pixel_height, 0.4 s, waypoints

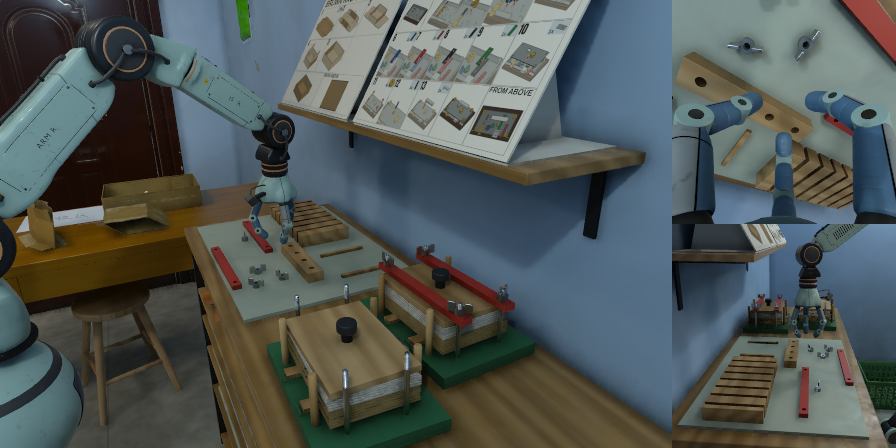R -155 412 1062, -4 100 6, -50 -8 86, 46, tips 0 -31 147, 27 15 146, -27 15 147. Base. Camera 513, -1 35 94, 100 4 0

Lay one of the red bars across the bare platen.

R271228088498435494501t500501500i500500500m500501500 B500500500
